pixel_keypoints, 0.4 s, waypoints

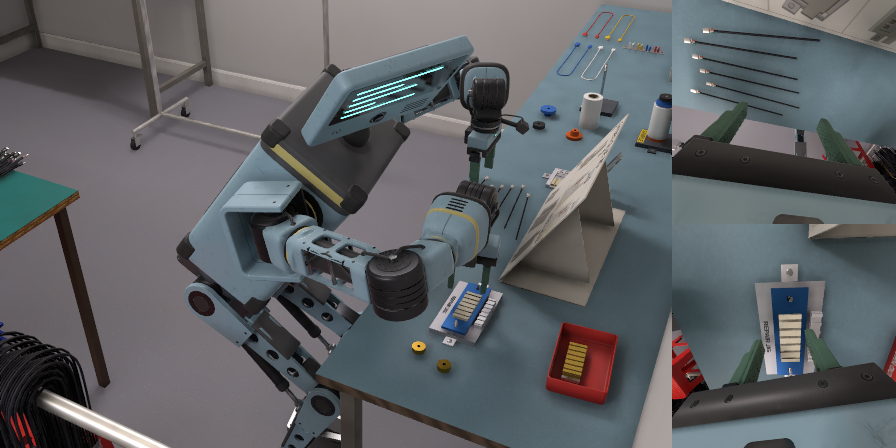R 276 127 1636, 1 83 56, 96 15 -25, 58. L 352 -123 1883, 3 83 55, -47 50 -73, 97. Base. Camera 1091, -2 -83 -56

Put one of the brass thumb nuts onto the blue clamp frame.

R607552459588626452618619470 L647356500635439499651407500 B500500500
